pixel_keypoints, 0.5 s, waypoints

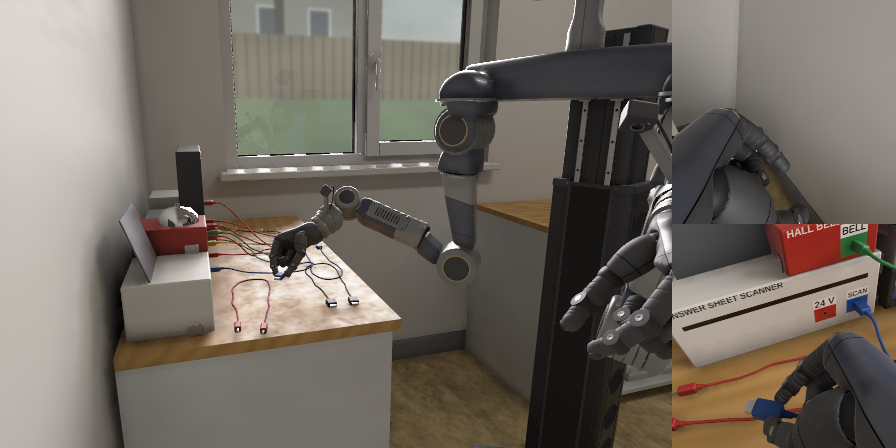R -122 107 1044, -18 83 -52, -97 -6 25, 4, tips 15 33 124, 15 61 125, 7 44 65, -10 41 57, -22 41 52. L 215 91 390, -73 66 19, 5 -23 97, 18, tips 15 -24 124, 15 -71 125, 6 -43 74, -10 -40 66, -21 -39 60. Base. Camera 1175, 0 -97 -23

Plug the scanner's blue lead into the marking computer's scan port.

R468488529444547546440545551t501514495i503486495m500500498r500502499l500500499 L866521500739642505763676494t500500500i500500500m500500500r500500499l500500500 B500500500
